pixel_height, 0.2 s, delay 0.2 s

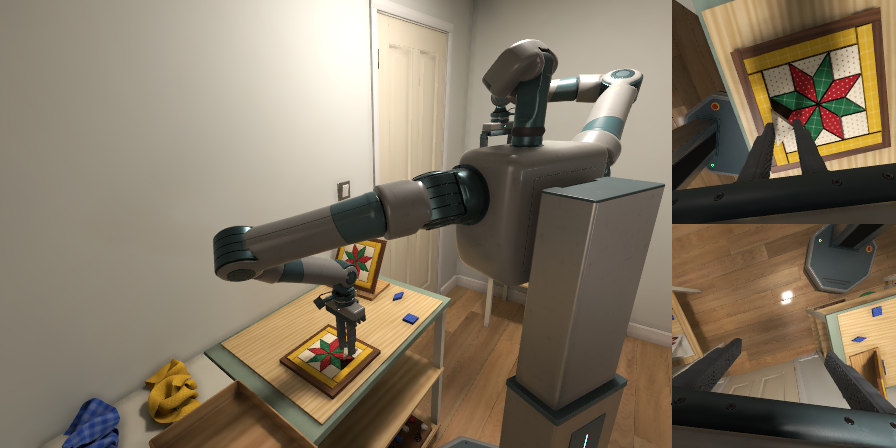R 630 231 1313, 0 100 0, -92 0 -39, 128. L -7 690 835, 0 100 -1, -66 1 75, 29. Base. Camera 763, -2 32 95, 100 6 0

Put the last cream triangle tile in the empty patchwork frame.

R495164532 L343354053500487501471 B500500500
